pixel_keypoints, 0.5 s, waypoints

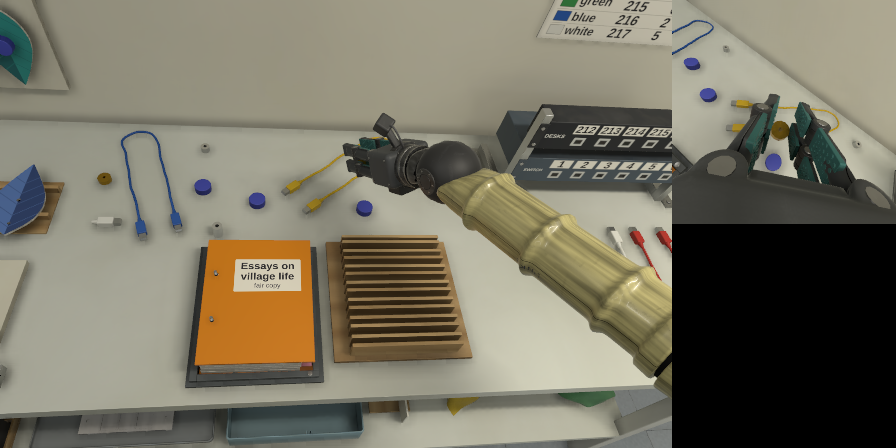R 45 -123 831, -48 -23 85, 85 -36 38, 24. Camera 1522, 11 -59 -80

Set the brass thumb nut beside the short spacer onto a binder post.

R474513355441486384453480373
